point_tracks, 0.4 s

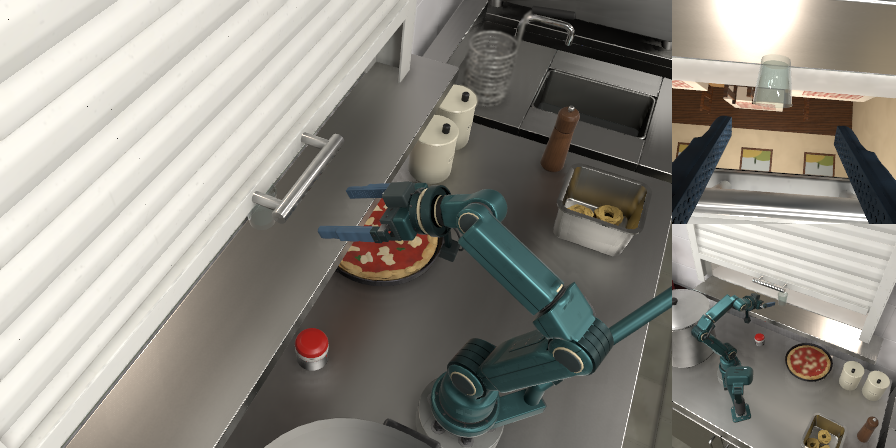R 8 -18 946, -78 -1 62, -47 67 -58, 80. Camera 1073, 0 -66 -76
0: (408.6, 210.3, 0.871)
1: (355.5, 189.7, 0.975)
2: (324.6, 233.2, 0.917)

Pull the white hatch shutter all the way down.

0: (399.5, 171.3, 0.816)
1: (330.1, 169.8, 0.895)
2: (322.8, 179.9, 0.882)
